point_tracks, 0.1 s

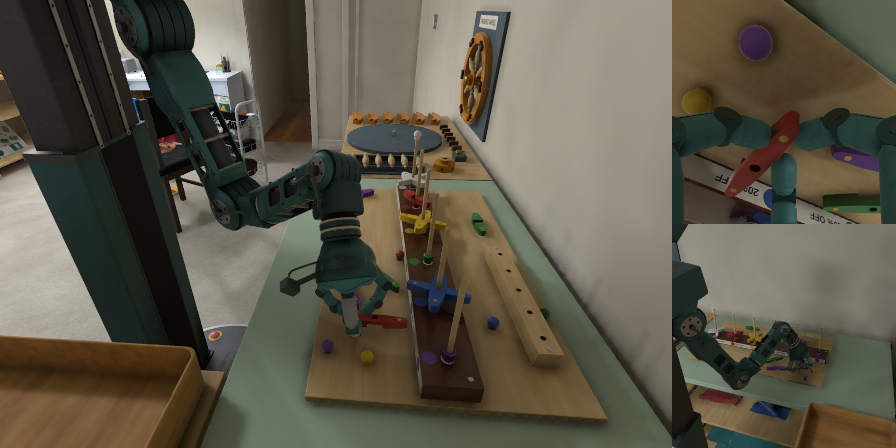R 35 158 600, 18 85 49, 4 -50 86, 19, tips 0 -19 136, 14 8 136, -15 9 136. Base. Camera 476, -1 -86 -51
0: (344.1, 260.2, 0.541)
1: (356.1, 327.6, 0.583)
2: (355.9, 310.4, 0.617)
3: (0.000, -0.019, 0.136)
4: (0.014, 0.008, 0.136)
5: (-0.015, 0.009, 0.136)
base: (0.000, 0.000, 0.000)

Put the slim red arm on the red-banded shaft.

0: (344.2, 255.3, 0.536)
1: (356.1, 320.2, 0.585)
2: (356.1, 309.7, 0.606)
3: (0.000, -0.017, 0.135)
4: (0.013, 0.008, 0.135)
5: (-0.014, 0.008, 0.135)
